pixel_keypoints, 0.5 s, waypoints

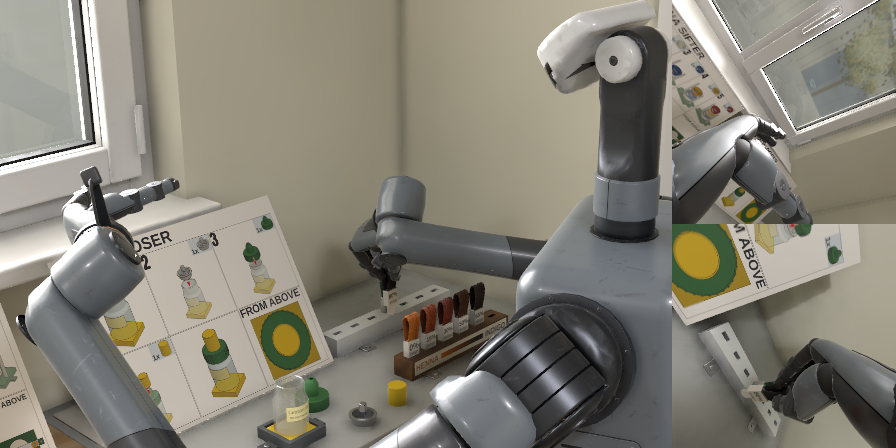R 86 82 1913, 38 64 67, -75 -21 63, 8, tips 16 32 123, 24 56 125, 6 58 124, -13 40 60. L -247 -38 1345, 44 -42 79, 84 -10 -53, 96, tips 17 13 122, 29 -106 123, 6 -107 125, -18 -107 121. Camera 839, -3 -94 -33

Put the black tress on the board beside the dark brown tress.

R595491515622560516613556513t503519494i499488496m500492496r500501497 L233514501332442500261459501
